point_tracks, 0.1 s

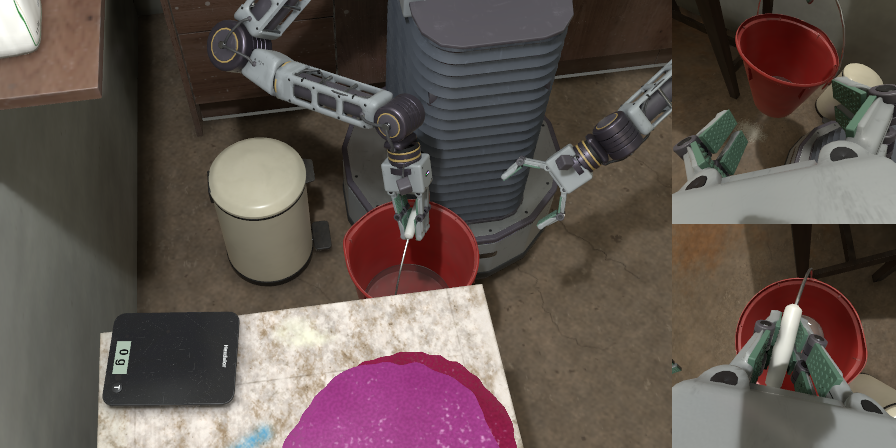R 155 4 1664, 16 87 47, -90 -6 43, 18. L 386 -47 1752, -75 56 36, -59 -81 3, 112. Camera 2075, -3 -54 -84
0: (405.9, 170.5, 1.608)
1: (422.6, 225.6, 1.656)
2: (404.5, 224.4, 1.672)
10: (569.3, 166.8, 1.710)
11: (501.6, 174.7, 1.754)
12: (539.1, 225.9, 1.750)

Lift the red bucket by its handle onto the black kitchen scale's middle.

0: (406.5, 161.9, 1.587)
1: (419.3, 217.7, 1.639)
2: (409.2, 217.1, 1.648)
10: (571.8, 160.5, 1.691)
11: (503.2, 168.5, 1.736)
12: (541.2, 220.4, 1.732)
